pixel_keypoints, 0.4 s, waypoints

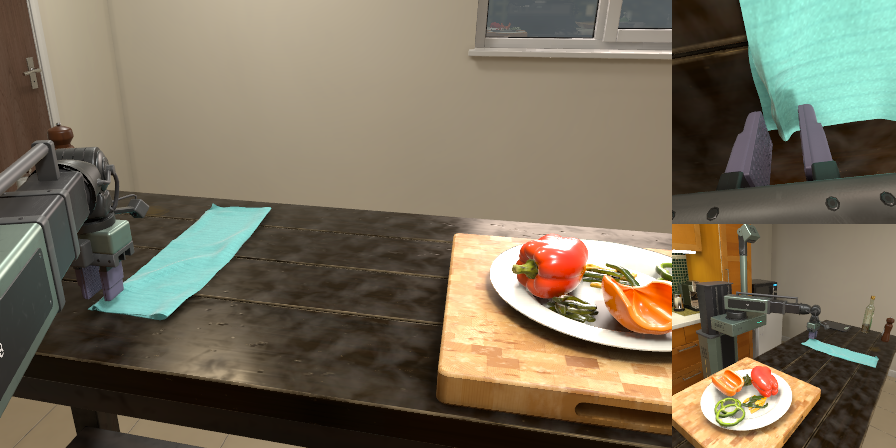R -355 97 887, 2 93 38, 98 6 -21, 26. Base. Camera 453, -1 -93 -38

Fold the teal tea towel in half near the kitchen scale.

R246424473 B500500500
